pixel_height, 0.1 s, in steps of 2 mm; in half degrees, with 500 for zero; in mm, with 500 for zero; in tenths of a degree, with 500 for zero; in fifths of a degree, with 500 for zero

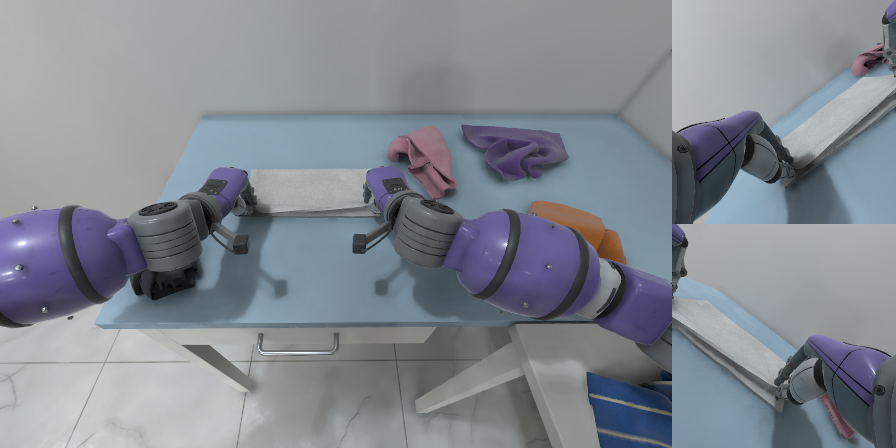R 72 417 384, -6 91 42, -14 -42 89, 0, tips 15 42 124, 22 55 126, 3 51 124, -13 47 122. L -172 416 381, 5 91 42, -11 43 -90, 0, tips 15 -37 125, 21 -52 126, 4 -51 126, -13 -47 122. Base. Head 0 52. Camera 1263, 0 78 62, 100 0 0

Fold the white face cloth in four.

R371204421500500500500t504532483i497479491m501492495r500500500 L248204423t504464482i498522490m500509495r500499500 B500500500 E500500
